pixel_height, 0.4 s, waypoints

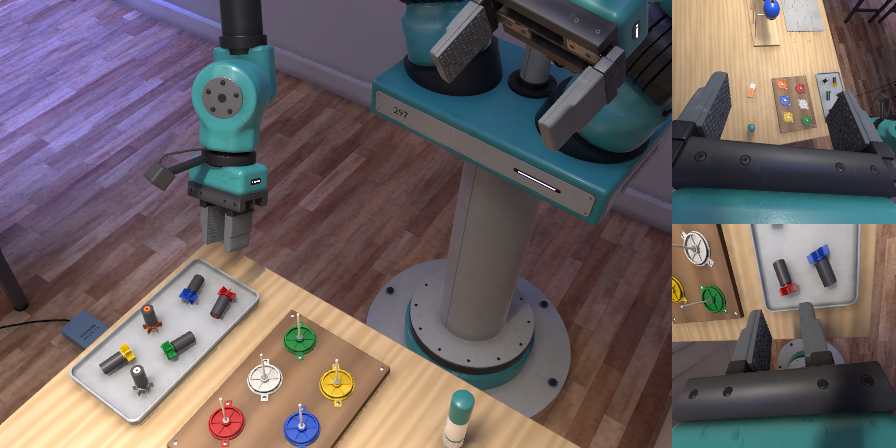R -150 670 616, -9 87 -48, -80 22 55, 30. L 120 296 418, -68 51 -53, -63 -3 78, 94. Camera 769, 0 72 69, 100 0 0

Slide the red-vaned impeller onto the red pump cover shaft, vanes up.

R221279056503473526500 L500088473
